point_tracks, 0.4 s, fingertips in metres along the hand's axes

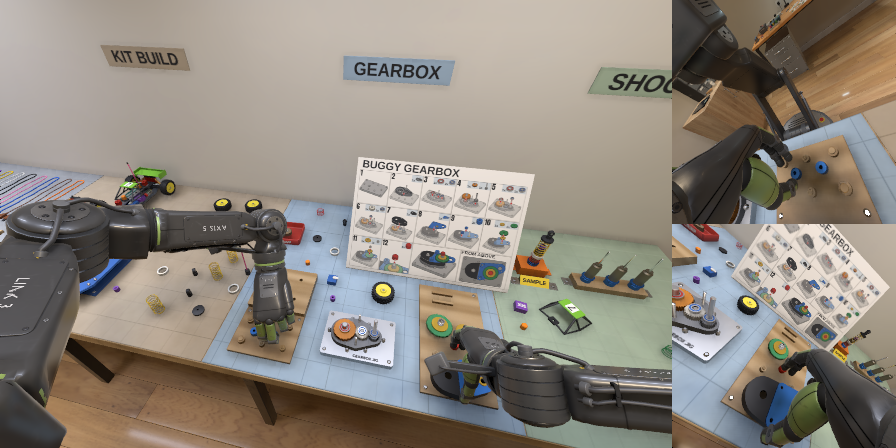R 236 272 549, 0 76 65, 21 -63 75, 84, tips 15 -3 125, 24 96 125, 6 97 125, -10 40 66, -21 39 60. L -137 220 625, 2 75 66, -11 -65 75, 24, tips 15 -27 124, 24 -66 125, 6 -66 126, -10 -40 66, -21 -39 60. Base. Camera 626, 0 -76 -65
0: (481.3, 334.8, 0.472)
1: (464.0, 397.7, 0.510)
2: (457.8, 341.9, 0.588)
3 thumb: (0.015, -0.003, 0.125)
4 index: (0.024, 0.096, 0.125)
5 middle: (0.006, 0.097, 0.125)
6 ring: (-0.010, 0.040, 0.066)
7 little: (-0.021, 0.039, 0.060)
10: (260.3, 292.1, 0.547)
11: (271.3, 316.6, 0.642)
12: (270.2, 335.4, 0.609)
13 thumb: (0.015, -0.027, 0.124)
14 index: (0.024, -0.066, 0.125)
15 middle: (0.006, -0.066, 0.126)
16 ring: (-0.010, -0.040, 0.066)
17 little: (-0.021, -0.039, 0.060)
base: (0.000, 0.000, 0.000)

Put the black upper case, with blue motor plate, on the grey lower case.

0: (475.6, 344.6, 0.493)
1: (459.1, 404.4, 0.531)
2: (453.2, 349.6, 0.609)
4 index: (0.024, 0.097, 0.125)
6 ring: (-0.010, 0.039, 0.065)
10: (260.4, 292.1, 0.547)
11: (271.4, 316.6, 0.642)
12: (270.3, 335.4, 0.609)
